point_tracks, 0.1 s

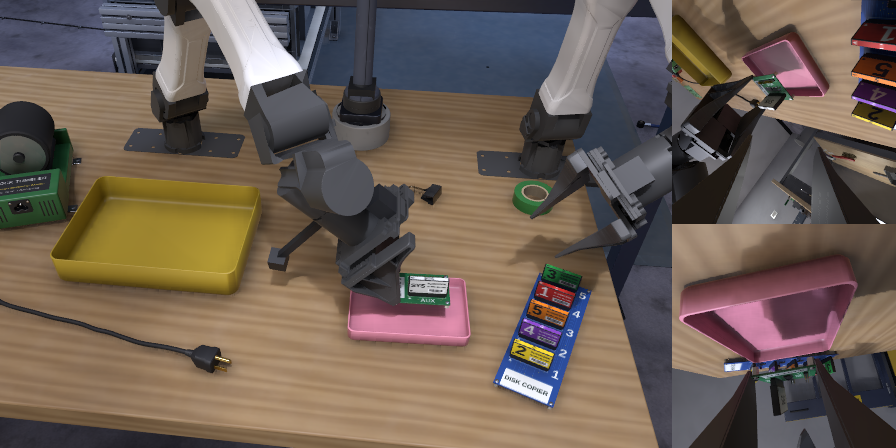R 68 73 798, 74 54 40, 7 -66 75, 49. L 248 10 744, -79 52 31, 46 85 -26, 50. Camera 644, 0 -74 -67
0: (316.9, 230.1, 0.749)
1: (389.6, 303.1, 0.772)
2: (390.2, 262.5, 0.823)
10: (649.5, 174.6, 0.707)
11: (567.5, 257.7, 0.735)
12: (534.5, 205.8, 0.753)

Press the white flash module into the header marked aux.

0: (316.5, 238.6, 0.760)
1: (388.1, 307.3, 0.787)
2: (388.9, 272.5, 0.831)
10: (649.4, 174.6, 0.707)
11: (567.4, 257.7, 0.735)
12: (534.5, 205.9, 0.753)
